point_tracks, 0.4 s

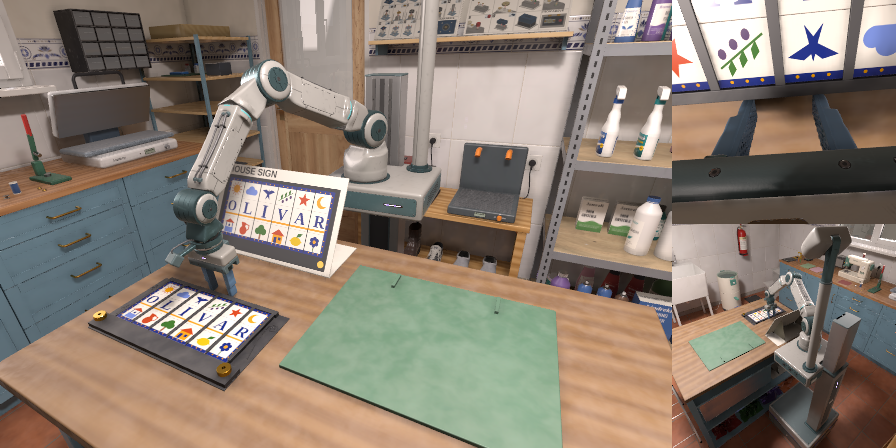R -274 154 881, 9 85 52, -89 -16 42, 49. Base. Camera 531, -3 -90 -43
0: (208.4, 246.0, 0.819)
1: (232.8, 290.0, 0.866)
2: (210.9, 283.3, 0.895)
base: (0.000, 0.000, 0.000)

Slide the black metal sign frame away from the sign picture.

0: (209.6, 223.0, 0.780)
1: (236.2, 271.4, 0.825)
2: (209.7, 263.9, 0.858)
